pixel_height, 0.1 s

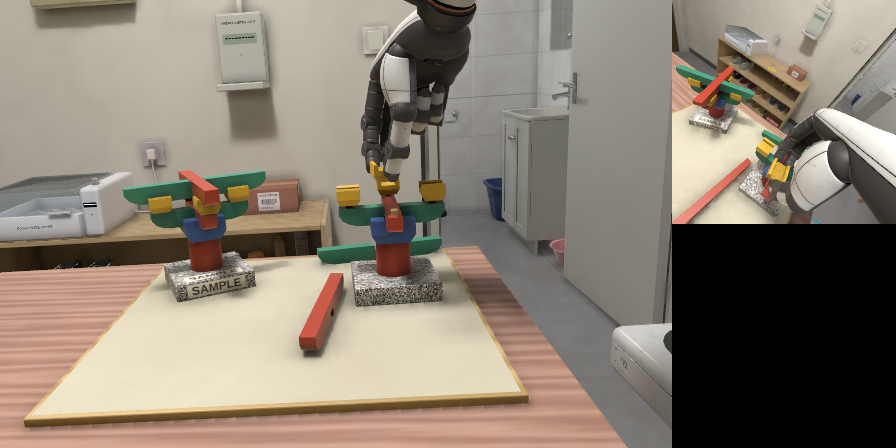R 59 118 759, -17 98 -2, -16 -1 99, 28, tips 21 40 176, 34 90 178, 9 88 178, -14 60 80, -31 59 72. Base. Camera 324, -2 25 97, 100 6 0

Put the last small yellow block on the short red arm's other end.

R393177185499515498485t501512497i499494498m500494498r499500500l501500500 B500500500
